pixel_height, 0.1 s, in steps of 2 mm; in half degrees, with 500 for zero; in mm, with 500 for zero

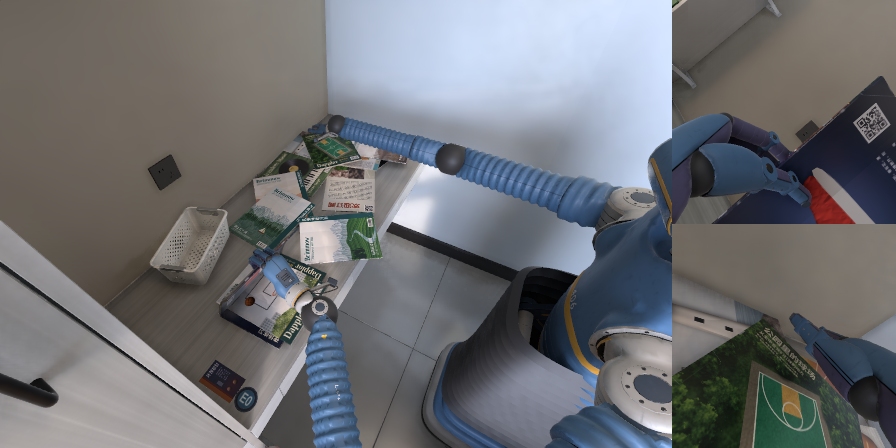R -66 879 1306, -8 98 19, -37 -21 90, 31, tips 62 120 84, 27 161 111, 4 172 118, -18 159 117. L -206 710 499, -63 53 57, 40 85 -36, 2, tips 16 -33 144, 24 -50 141, 6 -49 141, -10 -49 137. Camera 1643, -1 74 67, 100 1 0

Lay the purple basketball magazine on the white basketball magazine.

R323146382t500500500i500500500r500504495 L270271451506500506498t504467494i494523486m500506496r500504498
